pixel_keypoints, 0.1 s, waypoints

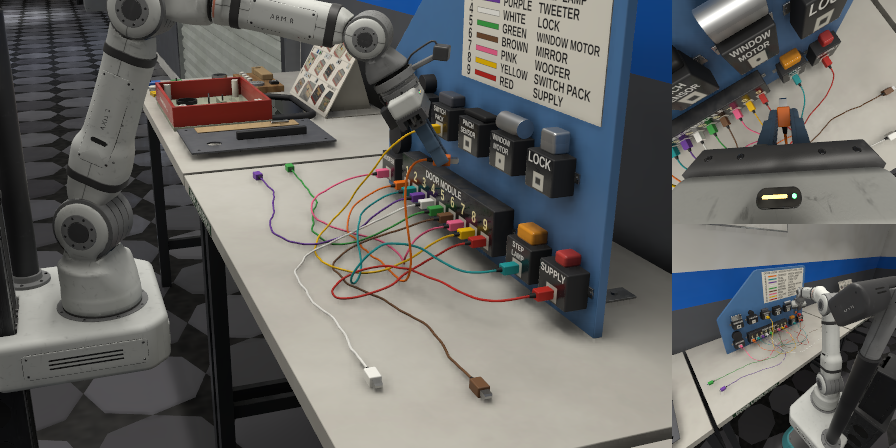R 168 -111 1383, 52 82 22, -14 34 -93, 17. Base. Camera 604, -1 -94 -34

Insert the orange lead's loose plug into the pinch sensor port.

R560291524595379524597384536 B500500500
